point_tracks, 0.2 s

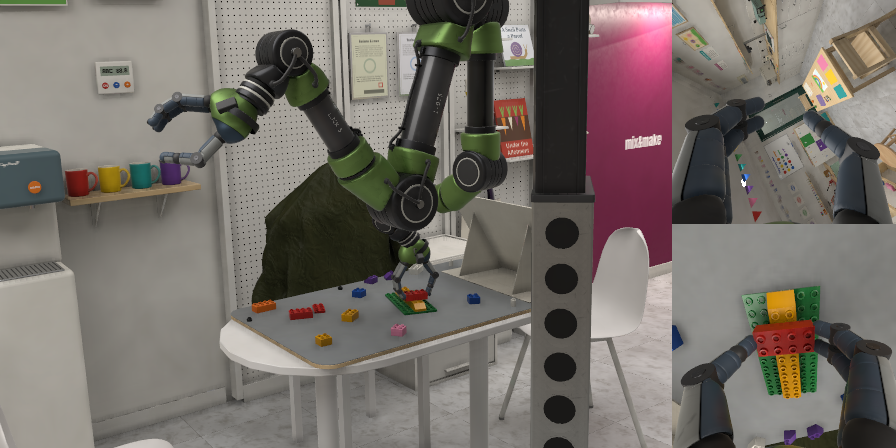R 224 192 2154, 5 98 19, -98 8 -19, 58, tips 0 -37 145, 12 38 146, -12 38 146. L -272 -134 1210, -94 33 5, 30 91 -30, 43, tips 0 30 145, 12 -29 146, -12 -29 146. Base. Camera 1422, -4 -98 -20
0: (413.3, 249.5, 2.131)
1: (427.6, 289.5, 2.162)
2: (401.1, 292.2, 2.147)
3: (0.000, -0.037, 0.145)
4: (0.012, 0.038, 0.146)
5: (-0.012, 0.038, 0.146)
10: (234.2, 112.7, 1.204)
11: (168.1, 155.7, 1.201)
12: (158.8, 121.2, 1.220)
13: (0.000, 0.030, 0.145)
14: (0.012, -0.029, 0.146)
15: (-0.012, -0.029, 0.146)
base: (0.000, 0.000, 0.000)

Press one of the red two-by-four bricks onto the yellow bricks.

0: (413.4, 253.0, 2.132)
1: (425.2, 293.3, 2.161)
2: (403.8, 295.5, 2.149)
3: (0.000, -0.023, 0.142)
4: (0.012, 0.025, 0.145)
5: (-0.012, 0.027, 0.144)
10: (234.2, 112.8, 1.204)
11: (168.1, 155.9, 1.201)
12: (158.8, 121.2, 1.220)
13: (0.000, 0.030, 0.146)
14: (0.012, -0.030, 0.146)
15: (-0.012, -0.030, 0.146)
